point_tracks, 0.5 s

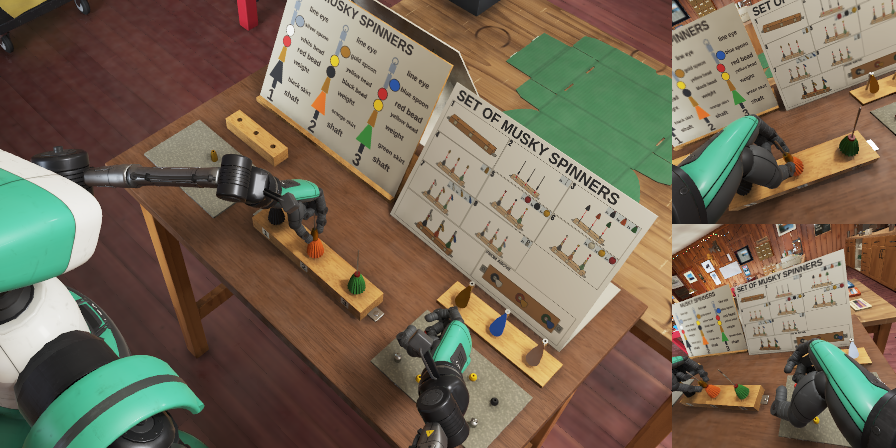R 129 157 1170, -47 -19 86, 81 -47 35, 11, tips 18 28 106, 18 65 107, 6 43 74, -10 40 66, -22 39 60. L -41 14 1346, 22 74 64, -66 59 -46, 5, tips 15 -32 124, 16 -61 125, 7 -45 63, -10 -42 56, -22 -42 51. Base. Camera 1181, 1 -60 -80
0: (463.3, 346.8, 1.066)
1: (408.5, 326.9, 1.164)
2: (423.7, 316.8, 1.175)
3: (0.018, 0.028, 0.106)
4: (0.018, 0.065, 0.107)
5: (0.006, 0.043, 0.074)
6: (-0.010, 0.040, 0.066)
7: (-0.022, 0.039, 0.060)
10: (296.1, 179.5, 1.269)
11: (307.9, 234.7, 1.340)
12: (317.2, 226.5, 1.352)
13: (0.015, -0.032, 0.124)
14: (0.016, -0.061, 0.125)
15: (0.007, -0.045, 0.063)
16: (-0.010, -0.042, 0.056)
17: (-0.022, -0.042, 0.051)
base: (0.000, 0.000, 0.000)

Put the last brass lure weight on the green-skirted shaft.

0: (463.3, 346.8, 1.066)
1: (408.5, 326.8, 1.164)
2: (423.6, 316.8, 1.175)
4: (0.018, 0.064, 0.108)
5: (0.006, 0.043, 0.075)
6: (-0.010, 0.040, 0.067)
7: (-0.021, 0.039, 0.060)
10: (296.1, 179.3, 1.269)
11: (306.2, 236.1, 1.338)
12: (318.9, 224.9, 1.353)
13: (0.015, -0.026, 0.124)
14: (0.015, -0.066, 0.125)
15: (0.006, -0.044, 0.069)
16: (-0.010, -0.041, 0.062)
17: (-0.022, -0.040, 0.056)
